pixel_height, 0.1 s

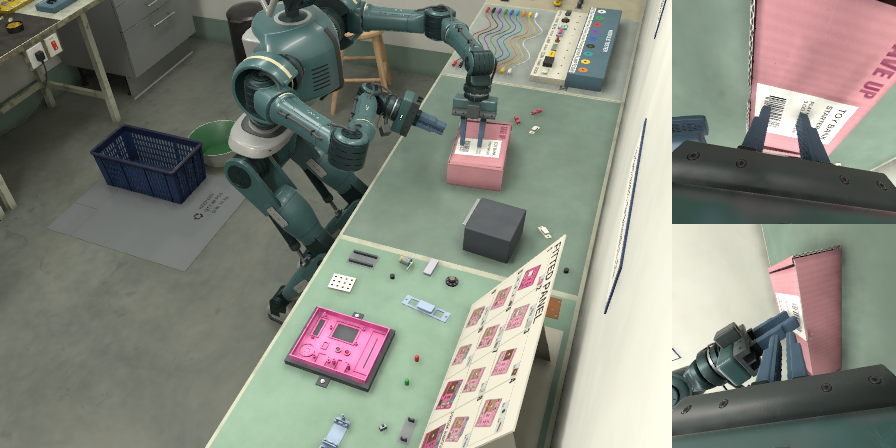R 217 965 1420, 90 33 -27, -32 94 9, 8. L 298 999 1400, -7 97 -24, 95 -1 -30, 34. Base. Camera 1082, -4 67 74, 100 6 0

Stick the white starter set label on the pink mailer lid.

R440127116500500500501 L470143075501500501501 B500500500
